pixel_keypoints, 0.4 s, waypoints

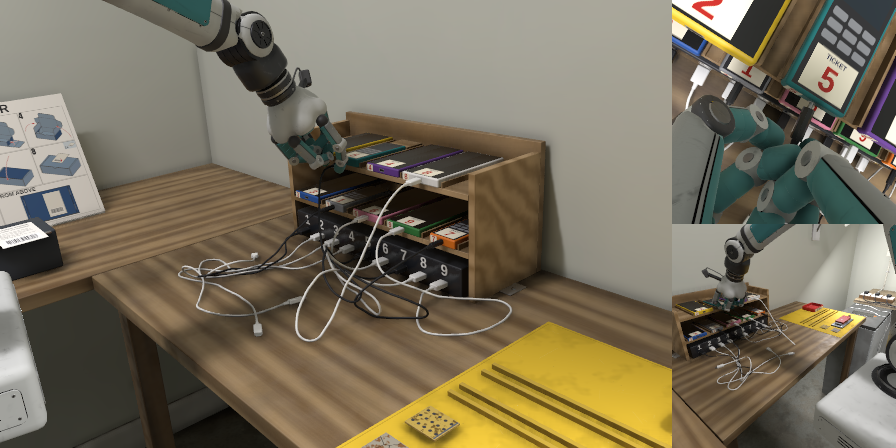R -12 -98 1102, 49 69 54, 35 41 -84, 16, tips 0 -14 136, -21 7 89, 10 16 147, 15 2 113, 9 -6 116. Base. Camera 459, -7 -94 -34

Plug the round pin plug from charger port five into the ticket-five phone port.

R454328500486403508497420492t500476505i501500504m504504500r496486486l507511484 B500500500
